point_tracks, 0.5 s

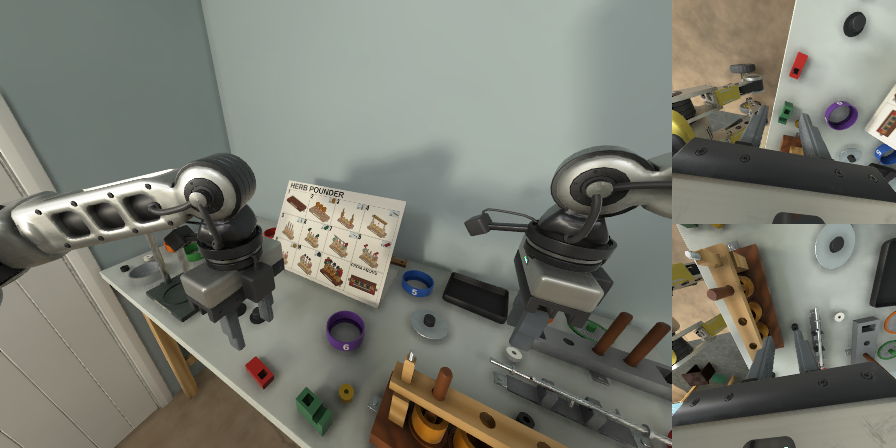R 253 145 309, 0 90 44, 51 -37 78, 28. L -122 148 327, 0 90 44, 51 -38 78, 43. Base. Camera 477, 0 -90 -44
0: (556.2, 255.3, 0.257)
1: (520.9, 341.7, 0.291)
2: (516.4, 316.1, 0.328)
10: (235.1, 255.4, 0.274)
11: (267.4, 309.6, 0.351)
12: (232.7, 341.3, 0.302)
base: (0.000, 0.000, 0.000)

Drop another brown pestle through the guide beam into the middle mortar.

0: (620.1, 243.0, 0.291)
1: (582.3, 321.6, 0.325)
2: (572.0, 300.4, 0.362)
10: (235.1, 255.4, 0.274)
11: (267.3, 309.6, 0.351)
12: (232.6, 341.3, 0.302)
